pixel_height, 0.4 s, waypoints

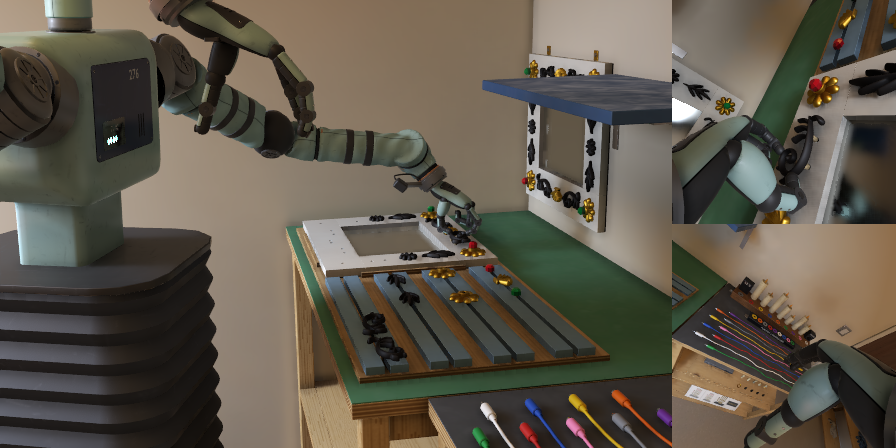R -80 101 787, 0 100 0, 98 0 -21, 81, tips 13 -10 103, 18 89 104, 3 90 105. L 240 460 1690, 7 100 3, -92 6 40, 17, tips 13 -19 91, 14 -59 93, 5 -38 53. Base. Camera 495, -1 24 97, 100 3 0

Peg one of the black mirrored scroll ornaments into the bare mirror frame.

R252123394500500500500 L459235035500500500489t501493498i501507498m500500500 B500499499
